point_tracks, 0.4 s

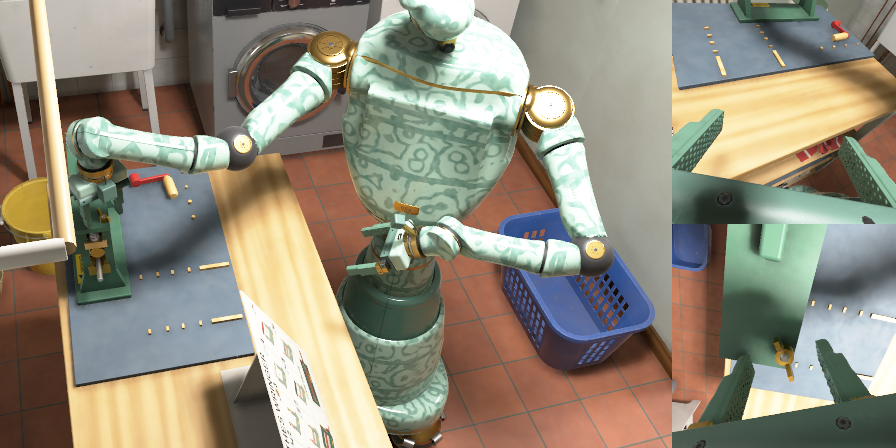R -484 -20 1741, -9 69 72, 75 -42 50, 60. L 54 59 1837, -86 14 50, 28 -67 68, 110. Base. Camera 1532, 9 -69 -71
0: (95.8, 171.4, 1.655)
1: (85.1, 221.7, 1.721)
2: (119.3, 205.7, 1.761)
10: (408.8, 242.9, 1.778)
11: (367.2, 229.6, 1.882)
12: (351.5, 270.9, 1.793)
base: (0.000, 0.000, 0.000)

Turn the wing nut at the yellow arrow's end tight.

0: (96.5, 173.8, 1.659)
1: (99.0, 218.1, 1.740)
2: (106.9, 213.5, 1.751)
